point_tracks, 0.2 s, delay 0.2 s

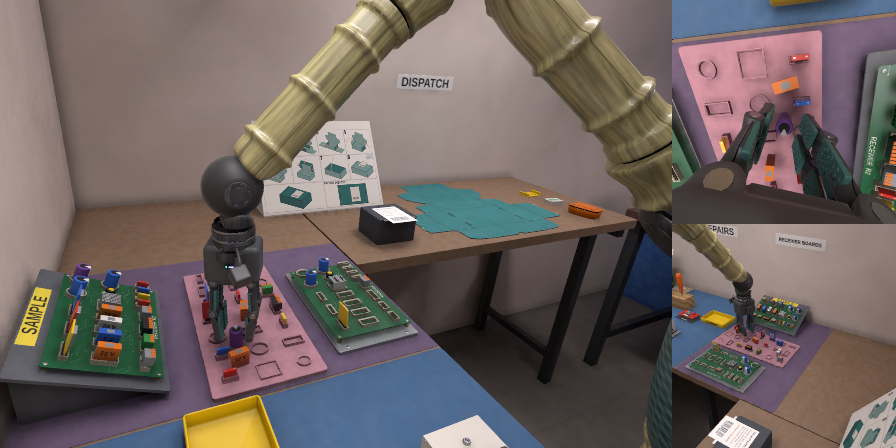R -162 161 673, -7 93 37, -100 -5 -6, 35. Base. Camera 448, 6 -93 -37
0: (233.4, 255.8, 0.628)
1: (252.2, 322.7, 0.674)
2: (217.7, 321.5, 0.671)
base: (0.000, 0.000, 0.000)

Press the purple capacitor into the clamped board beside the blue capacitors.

0: (234.2, 260.9, 0.631)
1: (252.7, 327.2, 0.677)
2: (218.4, 326.0, 0.674)
